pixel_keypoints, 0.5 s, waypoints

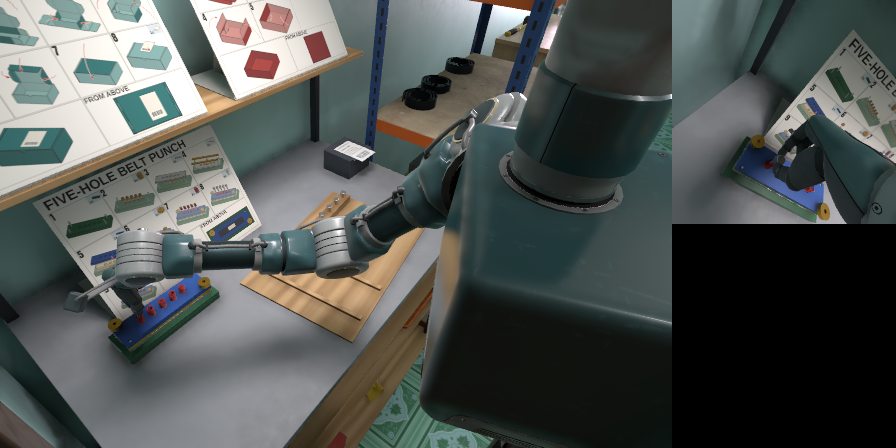R -398 160 766, -4 75 66, -79 -43 45, 4, tips 15 33 124, 16 58 125, 6 45 63, -10 43 56, -22 41 51. Base. Camera 736, 3 -75 -66

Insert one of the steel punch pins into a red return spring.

R281567515304631515298624512t502514495i502487496m500500500r499499501l500500500 B500500500
